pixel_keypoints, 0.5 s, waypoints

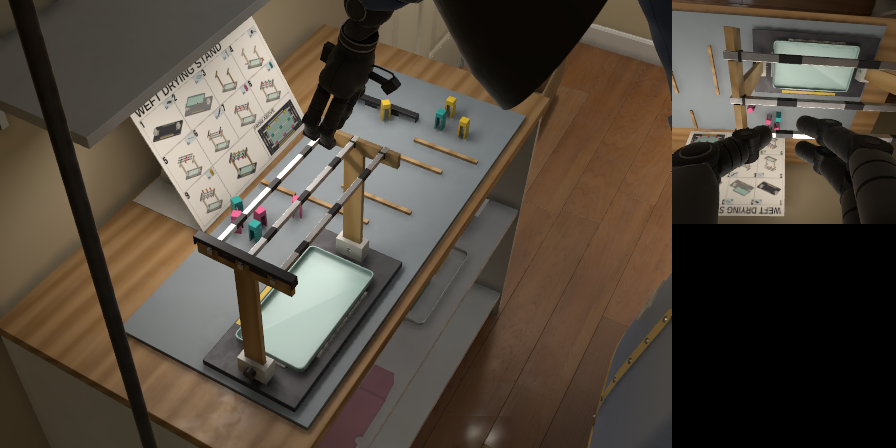R -8 -164 1461, -22 61 76, -51 59 -63, 25, tips 0 -24 177, 15 23 178, -15 24 178. Base. Camera 1318, 0 -70 -71

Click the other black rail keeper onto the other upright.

R537220620528282614514301614t500500500i500500500m500500500 B500500500
